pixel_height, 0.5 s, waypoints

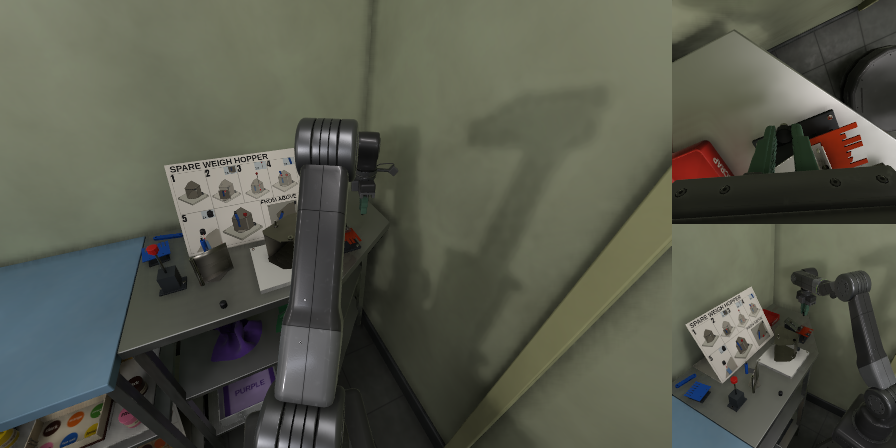R 94 491 764, -1 100 0, 8 0 -100, 17. Base. Camera 601, 0 59 81, 100 0 0

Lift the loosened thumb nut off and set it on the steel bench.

R370203108500599500493
